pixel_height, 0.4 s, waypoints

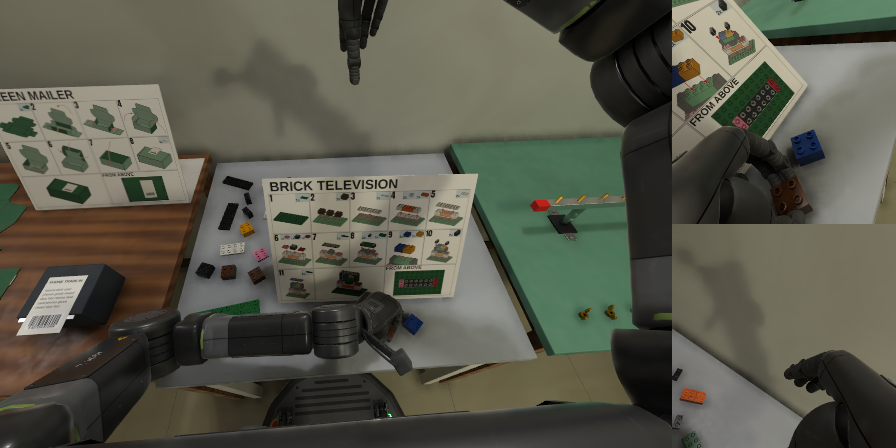R 25 199 476, 0 100 0, -7 0 100, 96, tips 15 -12 123, 21 106 124, 4 106 125, -13 107 122, -28 104 102. L 114 614 158, 21 96 -15, -58 0 -81, 26, tips 15 -27 124, 23 -68 125, 6 -67 125, -10 -40 63, -21 -40 56. Base. Camera 635, 0 81 59, 100 0 0

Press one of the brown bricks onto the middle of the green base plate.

R350058436500500500500 L386323063500500500485t502471489i498517495m500517494r500500497l500499497
